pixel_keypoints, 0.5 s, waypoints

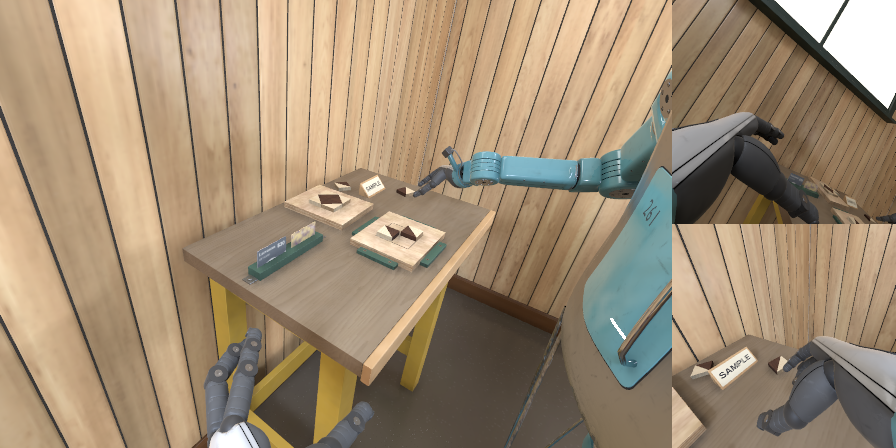R 247 -106 1044, -72 43 54, 36 -43 83, 47, tips 15 4 124, 15 89 125, 7 43 74. L -28 138 316, 30 -34 89, 86 50 -10, 96, tips 15 12 123, 21 -106 124, 4 -106 125. Base. Camera 476, 8 -87 -49

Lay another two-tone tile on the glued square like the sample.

R609407543573436580589430564t500500500i500501500m500500500 L391902500 B500500500
